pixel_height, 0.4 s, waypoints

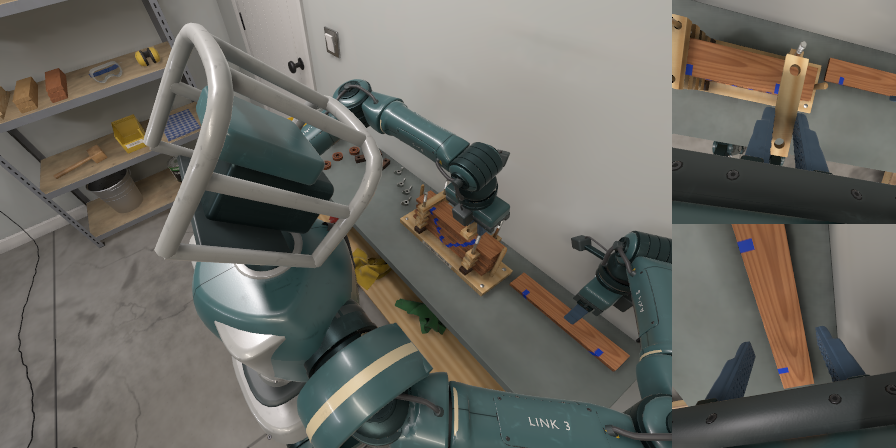R 456 679 287, 0 100 0, 84 0 54, 66. L 243 541 424, 28 94 18, 54 0 -84, 21. Base. Camera 750, -8 76 64, 99 11 0

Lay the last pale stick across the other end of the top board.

R582307071 L488223190500500499479
